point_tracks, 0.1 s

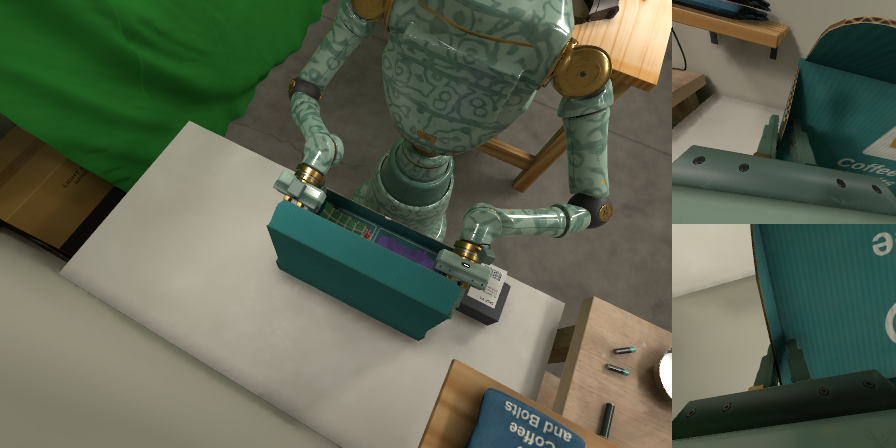R -131 8 887, -49 87 -6, 86 48 -17, 14. L 232 186 824, -42 90 -8, -90 -40 16, 16. Base. Camera 1864, 2 -39 -92
0: (304.3, 181.8, 0.894)
1: (272.2, 222.9, 0.890)
2: (284.6, 230.1, 0.884)
10: (464.8, 258.8, 0.833)
11: (434.8, 306.0, 0.827)
12: (450.8, 313.4, 0.821)
base: (0.000, 0.000, 0.000)

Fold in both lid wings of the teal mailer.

0: (297.7, 178.6, 0.897)
1: (269.3, 222.4, 0.890)
2: (284.6, 228.9, 0.886)
10: (472.3, 262.7, 0.830)
11: (436.1, 305.6, 0.828)
12: (452.5, 315.6, 0.820)
